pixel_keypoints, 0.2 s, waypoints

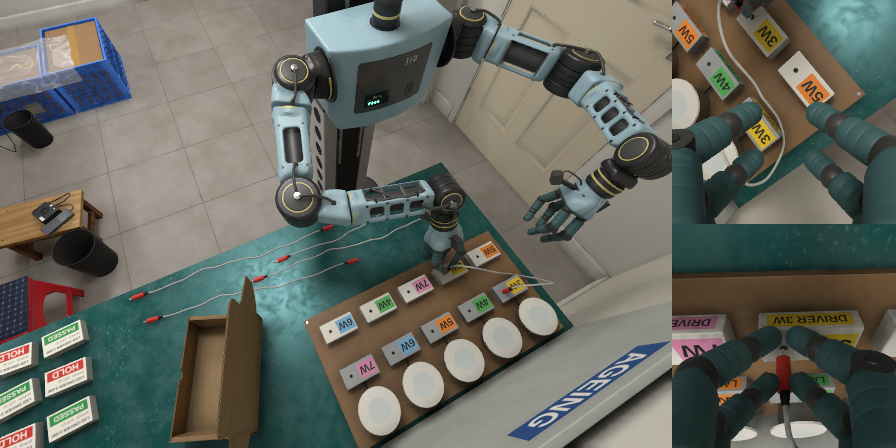R 273 99 806, 20 74 64, 89 -40 19, 2, tips 19 -9 131, 19 9 131, -19 11 132, -19 -11 132. L 459 6 717, -41 57 71, 22 -69 69, 27, tips 19 22 131, 19 -22 131, -19 -22 131, -19 22 131. Base. Camera 816, 2 -47 -88

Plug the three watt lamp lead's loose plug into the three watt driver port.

R604508513602560512606556511t500500500i500500500m500479490r500521489 L751452500697491503702516497t500500500i500499501m500499500r500500500 B500500500
